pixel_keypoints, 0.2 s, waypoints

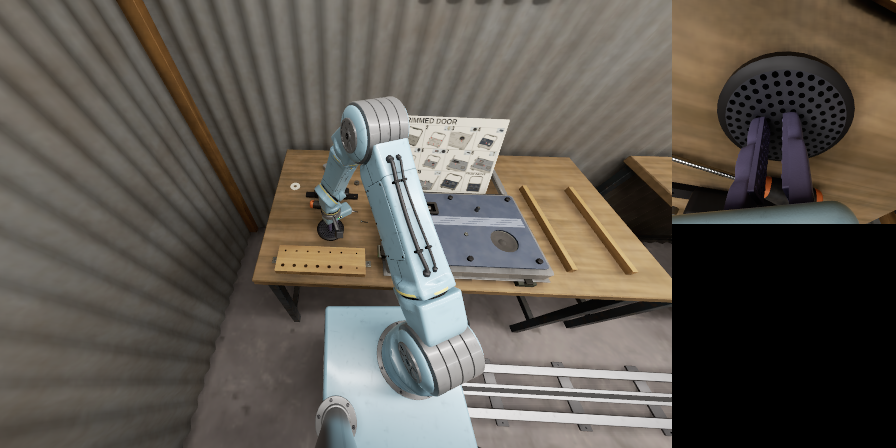R -18 11 860, 0 57 82, -86 42 -30, 12. Base. Head 0 55. Camera 740, 0 -57 -82

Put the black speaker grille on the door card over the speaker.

R494474504498501503491506504 B500500500
